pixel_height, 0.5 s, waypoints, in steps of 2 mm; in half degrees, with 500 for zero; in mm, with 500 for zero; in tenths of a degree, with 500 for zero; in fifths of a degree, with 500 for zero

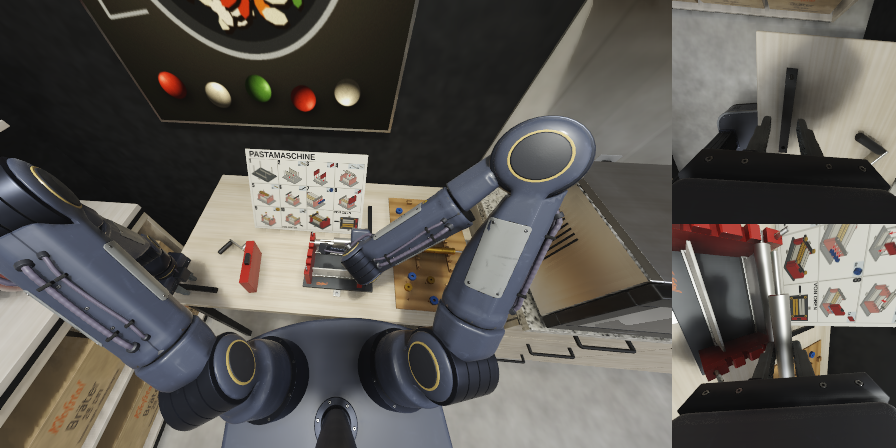R 66 595 344, 5 76 65, 6 -65 76, 24. L -471 699 250, 0 100 0, 10 0 100, 36. Base. Head -3 55. Camera 1595, 0 82 57, 100 0 0

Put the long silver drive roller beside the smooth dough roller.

R335245490519500498476 L188284448 B500500500 E500500
